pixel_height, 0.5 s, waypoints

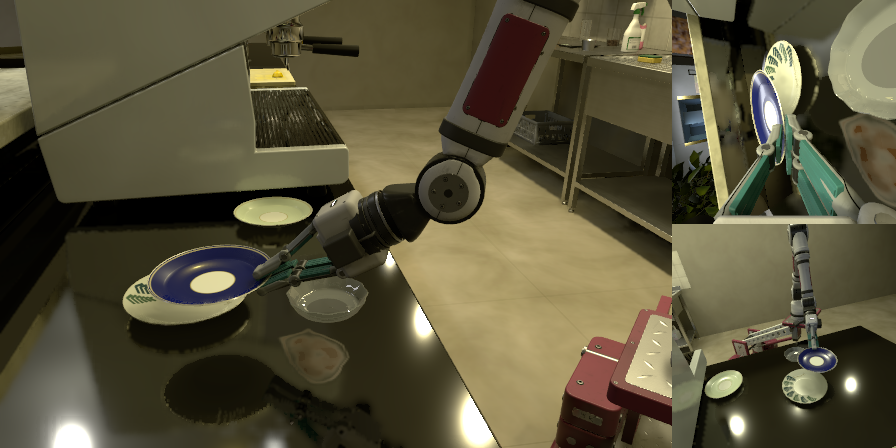R -81 322 612, -83 52 17, 51 85 -11, 3. Camera 416, 0 38 92, 100 0 0

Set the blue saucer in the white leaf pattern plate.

R232256078501474502497
